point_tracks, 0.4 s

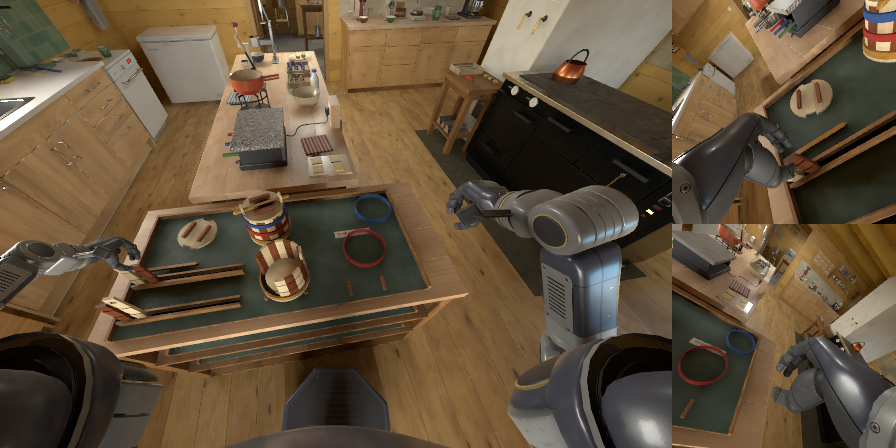R 270 -15 500, 0 44 90, 1 -90 44, 23, tips 15 28 124, 24 66 125, 7 66 125, -10 40 66, -22 39 59. L -629 117 688, 1 63 78, 16 77 -62, 23, tips 15 -28 125, 24 -66 126, 7 -66 125, -10 -40 66, -21 -39 60. Base. Head 0 52. Camera 771, 0 -62 -78
0: (489.2, 184.2, 0.393)
1: (458.0, 224.7, 0.491)
2: (453.6, 207.8, 0.510)
3: (0.015, 0.028, 0.124)
4: (0.024, 0.066, 0.125)
5: (0.007, 0.066, 0.125)
6: (-0.010, 0.040, 0.066)
7: (-0.022, 0.039, 0.059)
10: (97.6, 238.8, 0.594)
11: (127.3, 267.4, 0.674)
12: (132.9, 255.3, 0.701)
13: (0.015, -0.028, 0.125)
14: (0.024, -0.066, 0.126)
15: (0.007, -0.066, 0.125)
16: (-0.010, -0.040, 0.066)
17: (-0.021, -0.039, 0.060)
base: (0.000, 0.000, 0.000)
head: (0.002, 0.900)

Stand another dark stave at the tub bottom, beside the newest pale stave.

0: (489.7, 184.5, 0.392)
1: (458.3, 225.1, 0.491)
2: (453.9, 208.1, 0.509)
6: (-0.010, 0.041, 0.065)
10: (104.8, 244.6, 0.617)
11: (132.4, 271.7, 0.697)
12: (137.6, 259.8, 0.723)
14: (0.023, -0.066, 0.126)
15: (0.006, -0.066, 0.125)
16: (-0.010, -0.040, 0.065)
17: (-0.022, -0.039, 0.060)
